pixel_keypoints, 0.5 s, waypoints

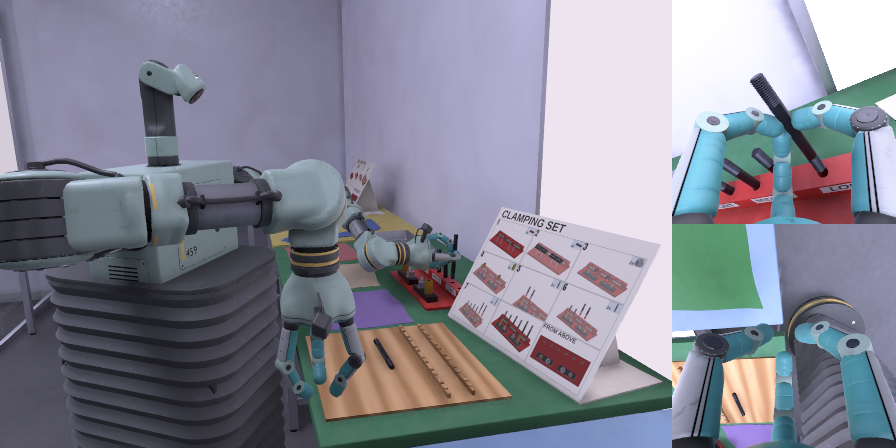R -19 202 633, 4 98 20, -91 -5 41, 25, tips 0 -21 147, 18 11 147, -18 10 147. L 328 77 1354, 96 -1 28, 27 18 -94, 7, tips 0 16 132, 5 -6 131, -8 -7 130. Base. Camera 486, -3 -98 -20

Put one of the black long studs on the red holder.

R480601500502738499466728501t500500500i501500500m500500500 L578546502619546505616544499t500493496i494507494m505505496 B500500500
